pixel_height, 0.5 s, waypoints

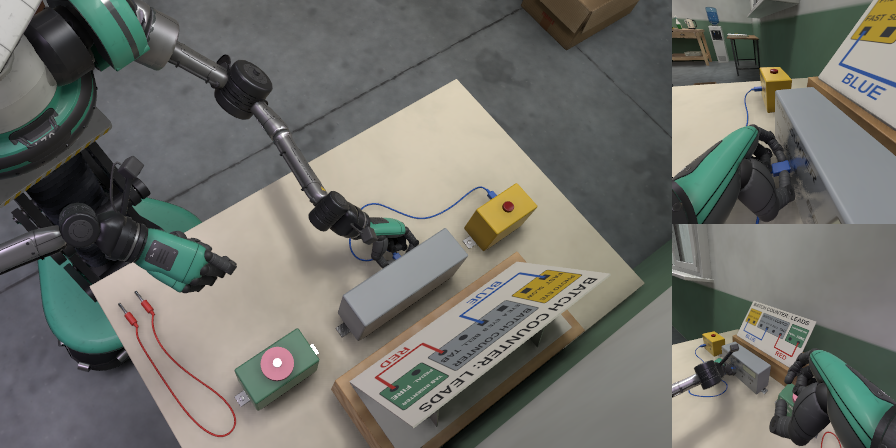R -115 909 351, 46 84 29, 80 -25 -55, 13, tips 17 27 106, 17 67 108, 6 43 74, -10 40 66, -21 39 60. L 232 1171 446, 36 78 -51, -82 0 -58, 3, tips 17 -34 106, 20 -59 109, 6 -45 62, -10 -43 55, -22 -42 50. Base. Camera 1202, 7 91 41, 100 -8 0

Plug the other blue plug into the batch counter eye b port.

R219255293500500500499t500500500i500499500r500500500l500500499 L399264031500500500497t502486493i502513492m500499500r500500500l500501501
